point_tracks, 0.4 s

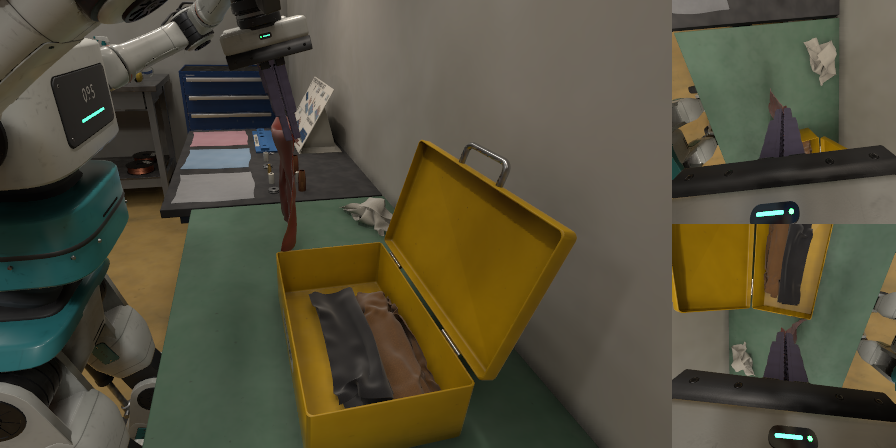R -77 -158 661, 21 84 50, -95 30 -10, 3. L -129 -262 858, 21 84 50, 95 -30 10, 3. Base. Camera 511, 3 -89 -46
0: (269.3, 56.2, 0.601)
1: (296.4, 128.7, 0.662)
2: (283.6, 132.3, 0.660)
10: (259.8, 46.7, 0.798)
11: (281.5, 103.2, 0.859)
12: (271.7, 105.9, 0.857)
base: (0.000, 0.000, 0.000)

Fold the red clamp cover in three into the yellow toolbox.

0: (267.2, 34.7, 0.581)
1: (297.1, 110.8, 0.642)
2: (283.8, 114.9, 0.640)
10: (257.6, 30.4, 0.778)
11: (281.0, 89.0, 0.839)
12: (272.2, 91.7, 0.837)
